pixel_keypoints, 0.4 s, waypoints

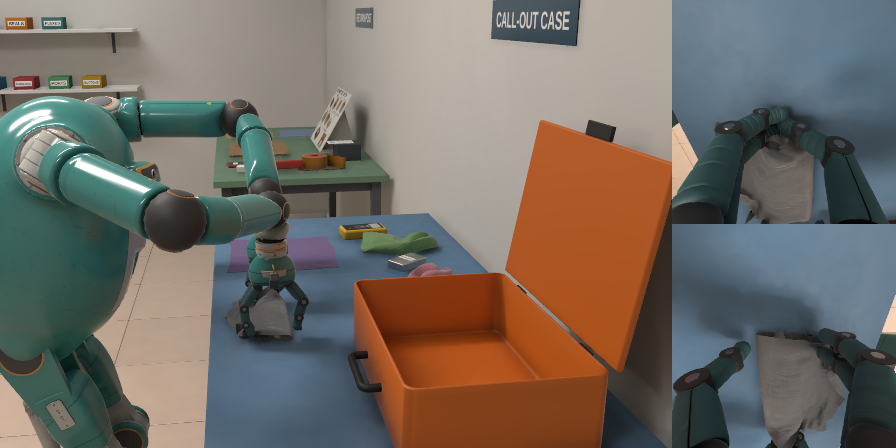R -122 199 1466, 1 97 26, -98 6 -18, 75, tips 0 -46 146, 12 45 147, -12 45 147. L -150 162 1658, 1 96 27, 100 -1 1, 0, tips 0 2 141, 12 -4 144, -12 -9 145. Base. Camera 1419, -1 -96 -27

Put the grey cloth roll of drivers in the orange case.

R436571501462653503413660500t500500500i500500500m500500500 L431531500437607500428607500t500490495i500507497m500512495
